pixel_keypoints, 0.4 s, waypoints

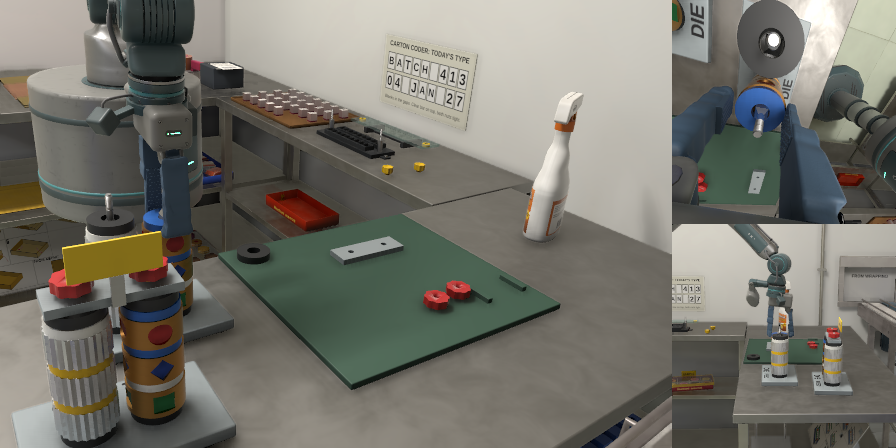R -228 -22 798, -12 87 48, -52 -47 72, 60. Camera 477, 7 -91 -41

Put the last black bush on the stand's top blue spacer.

R337324512
